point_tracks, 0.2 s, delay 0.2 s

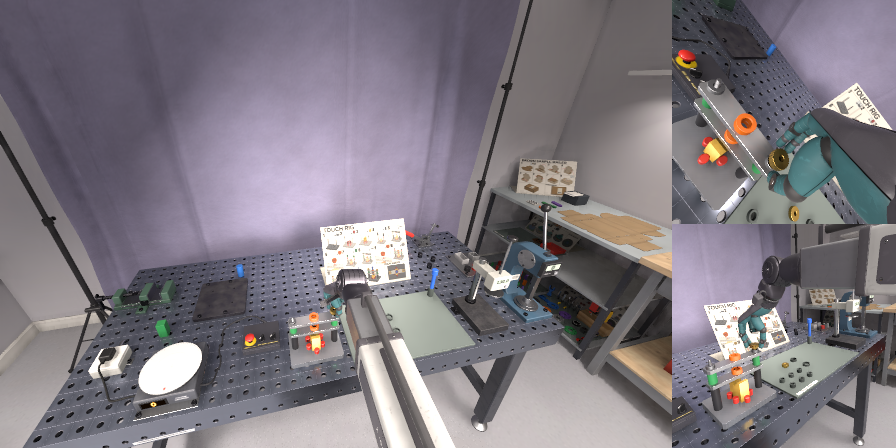R -7 294 935, 8 87 48, -47 -40 79, 35, tips 15 22 122, 24 72 123, 6 72 123, -9 30 75, -18 31 68. Base. Camera 1720, 0 -88 -47
0: (330.1, 281.5, 0.877)
1: (336.9, 313.4, 0.913)
2: (329.5, 303.0, 0.957)
3: (0.015, 0.022, 0.122)
4: (0.024, 0.072, 0.123)
5: (0.006, 0.072, 0.123)
6: (-0.009, 0.030, 0.075)
7: (-0.018, 0.031, 0.068)
base: (0.000, 0.000, 0.000)

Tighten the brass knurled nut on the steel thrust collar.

0: (332.2, 282.5, 0.871)
1: (340.9, 309.1, 0.929)
2: (325.2, 307.0, 0.939)
3: (0.015, 0.023, 0.122)
6: (-0.009, 0.031, 0.077)
7: (-0.018, 0.032, 0.070)
